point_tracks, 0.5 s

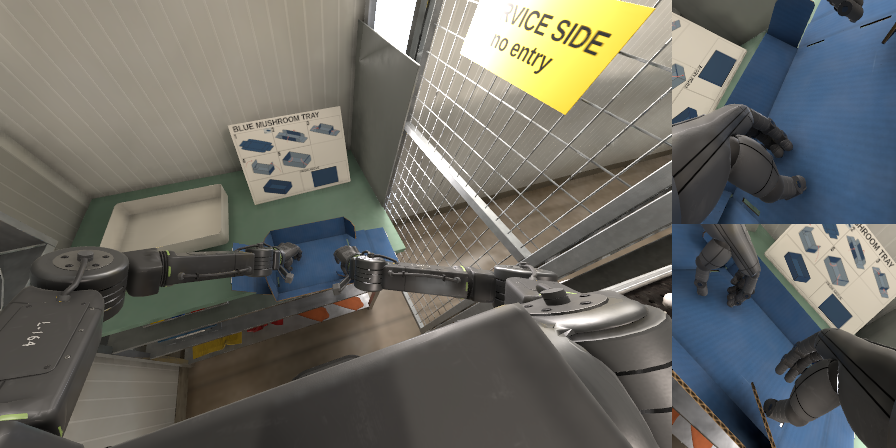R 20 132 695, -2 53 85, -41 -78 48, 28, tips 12 20 104, 18 61 105, 3 60 105, -11 61 102, -23 62 92. L -141 131 752, 0 59 81, -43 73 -54, 30, tips 13 -18 105, 18 -60 106, 4 -62 105, -11 -61 102, -23 -63 92. Base. Camera 702, 0 -58 -81
0: (343.6, 248.7, 0.594)
1: (344.8, 272.3, 0.684)
2: (338.3, 258.9, 0.707)
3: (0.012, 0.020, 0.104)
4: (0.018, 0.061, 0.105)
5: (0.003, 0.060, 0.105)
6: (-0.011, 0.061, 0.102)
7: (-0.023, 0.062, 0.092)
10: (286.9, 243.5, 0.655)
11: (289.0, 268.3, 0.738)
12: (296.8, 256.0, 0.765)
13: (0.013, -0.018, 0.105)
14: (0.018, -0.060, 0.106)
15: (0.004, -0.062, 0.105)
16: (-0.011, -0.061, 0.102)
17: (-0.023, -0.063, 0.092)
base: (0.000, 0.000, 0.000)

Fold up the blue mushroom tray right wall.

0: (376.2, 224.9, 0.601)
1: (371.7, 249.7, 0.696)
2: (364.5, 236.3, 0.717)
3: (0.013, 0.019, 0.105)
5: (0.003, 0.061, 0.105)
6: (-0.010, 0.061, 0.102)
7: (-0.023, 0.063, 0.092)
10: (287.5, 244.9, 0.663)
11: (288.7, 270.4, 0.743)
12: (297.4, 257.1, 0.774)
14: (0.018, -0.071, 0.106)
15: (0.004, -0.062, 0.107)
